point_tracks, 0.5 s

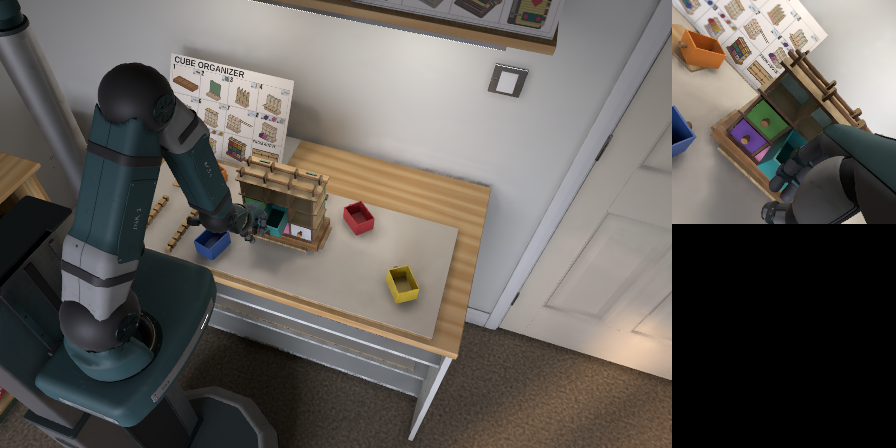R -205 27 1223, 4 64 77, 36 -72 59, 10, tips 15 34 124, 22 59 125, 4 60 125. Base. Camera 1108, 3 -65 -76
0: (244.6, 201.7, 1.131)
1: (250.6, 238.4, 1.214)
2: (256.2, 229.5, 1.232)
3: (0.015, 0.034, 0.124)
4: (0.022, 0.059, 0.125)
5: (0.004, 0.060, 0.125)
base: (0.000, 0.000, 0.000)

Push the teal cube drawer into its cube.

0: (245.8, 221.1, 1.172)
1: (251.8, 255.1, 1.256)
2: (257.6, 245.4, 1.275)
3: (0.015, 0.033, 0.124)
4: (0.021, 0.060, 0.125)
5: (0.004, 0.060, 0.126)
